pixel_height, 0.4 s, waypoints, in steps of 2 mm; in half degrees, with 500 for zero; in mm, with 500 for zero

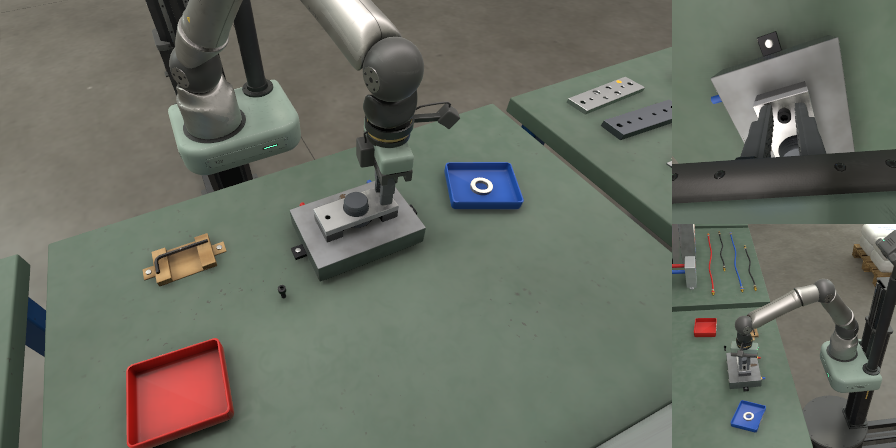R 63 499 478, 0 100 0, 20 0 -98, 21. Camera 1443, -3 77 63, 100 4 0

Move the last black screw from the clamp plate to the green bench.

R383190472500500500479
